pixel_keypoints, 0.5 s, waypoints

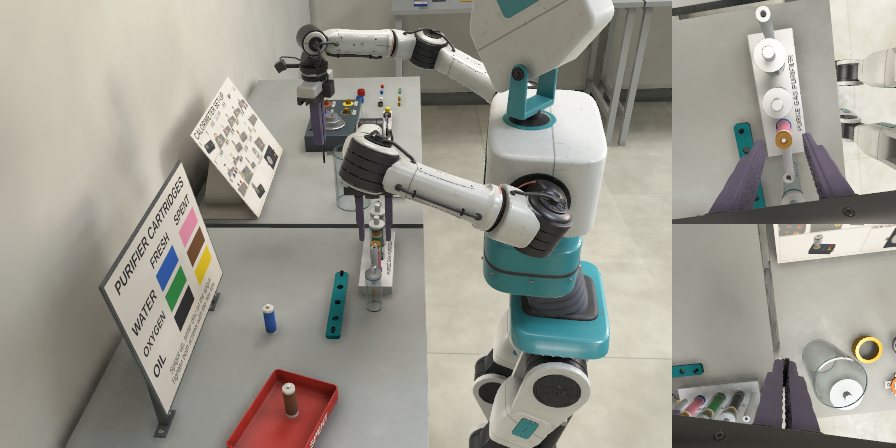R -42 -219 1683, 6 83 55, 35 -54 77, 4. L 91 23 1521, 6 84 55, 99 0 -12, 49. Base. Camera 995, -6 -83 -55

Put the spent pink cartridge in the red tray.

R479307500482374502485370499 L536461509550527510526526508 B500500500
